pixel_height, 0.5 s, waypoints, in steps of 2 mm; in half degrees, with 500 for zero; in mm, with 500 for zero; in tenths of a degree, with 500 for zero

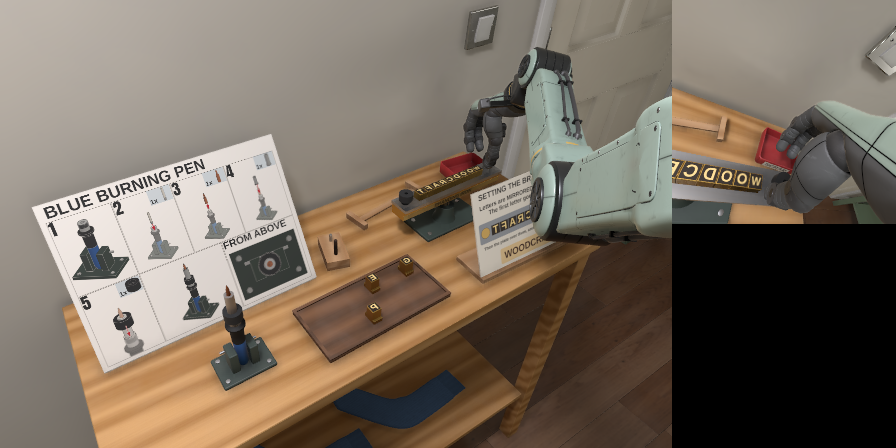R 310 584 955, 0 100 -1, -20 0 98, 49, tips 20 20 149, 30 88 150, 8 88 149, -13 49 80. Base. Camera 1532, -1 63 77, 100 2 0

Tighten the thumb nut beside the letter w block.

R480143474500500500493t499507500i500500500m501499501r500500499 B500500500
